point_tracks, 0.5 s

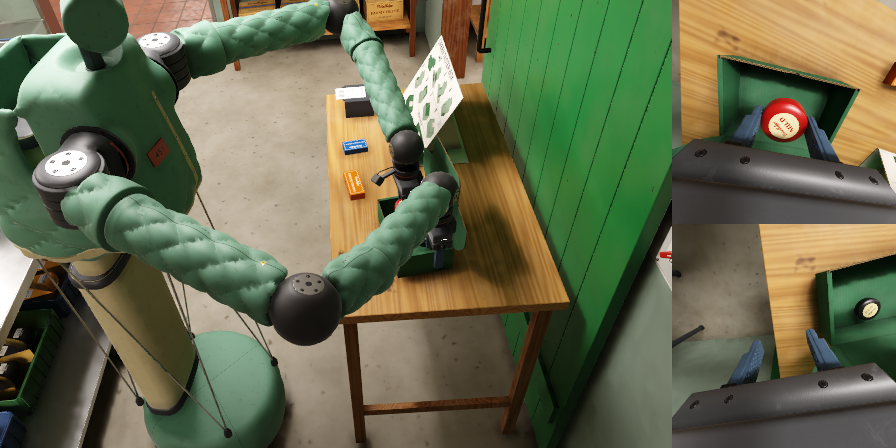R 246 73 1424, 7 71 70, -17 -69 71, 60. L 194 -49 1596, 7 71 70, -17 -69 71, 57. Base. Camera 1263, -7 -71 -70
0: (435.8, 217.9, 1.340)
1: (437.8, 263.9, 1.396)
2: (428.6, 240.7, 1.453)
10: (404.8, 172.9, 1.511)
11: (400.6, 196.7, 1.623)
12: (407.6, 215.0, 1.569)
base: (0.000, 0.000, 0.000)

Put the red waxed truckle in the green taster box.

0: (435.6, 218.4, 1.340)
1: (437.6, 264.3, 1.397)
2: (428.4, 241.2, 1.453)
10: (404.3, 185.0, 1.543)
11: (400.5, 207.9, 1.654)
12: (407.1, 225.6, 1.601)
